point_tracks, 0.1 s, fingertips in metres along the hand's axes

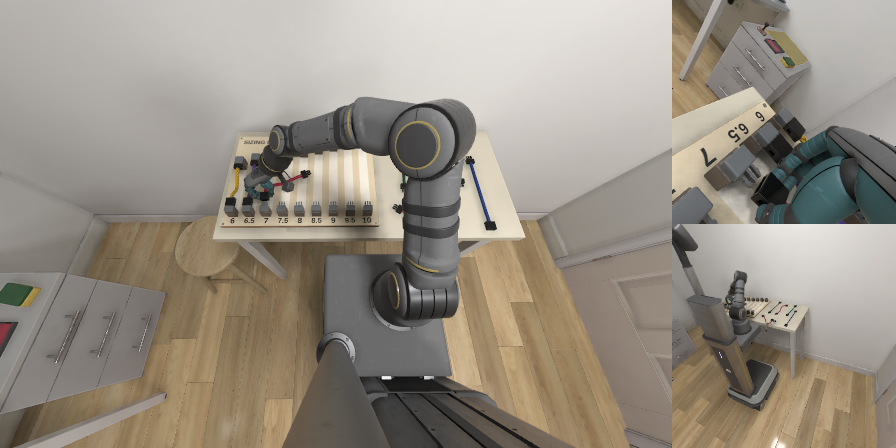R -211 -85 655, 0 41 91, -100 7 -3, 21, tips 12 21 104, 18 54 106, 4 54 105. Base. Head 0 66. Camera 1415, 0 -41 -91
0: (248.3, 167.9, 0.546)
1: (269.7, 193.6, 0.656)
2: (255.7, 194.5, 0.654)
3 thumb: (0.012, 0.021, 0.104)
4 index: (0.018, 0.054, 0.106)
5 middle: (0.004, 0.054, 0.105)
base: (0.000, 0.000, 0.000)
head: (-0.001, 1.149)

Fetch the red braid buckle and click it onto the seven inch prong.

0: (253.0, 168.5, 0.548)
1: (267.6, 195.1, 0.657)
2: (258.6, 195.1, 0.655)
3 thumb: (0.015, 0.048, 0.094)
4 index: (0.017, 0.040, 0.100)
5 middle: (0.004, 0.044, 0.100)
